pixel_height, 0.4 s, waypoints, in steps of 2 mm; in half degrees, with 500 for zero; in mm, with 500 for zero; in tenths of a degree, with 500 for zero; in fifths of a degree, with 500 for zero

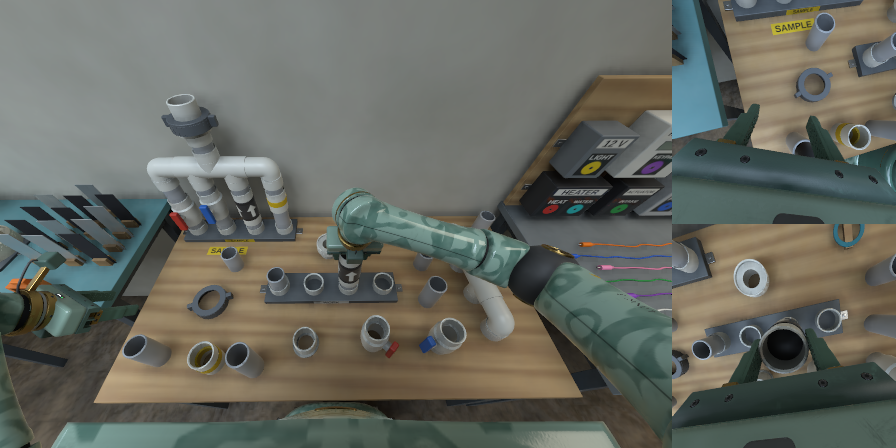R 36 491 315, -1 97 26, 100 1 1, 58. L -472 508 202, 21 87 45, 91 0 -42, 66. Base. Head 0 50. Camera 1396, 0 77 64, 100 0 0

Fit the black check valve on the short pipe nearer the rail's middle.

R350255450500500500517 L118302444501500500500 B500500500
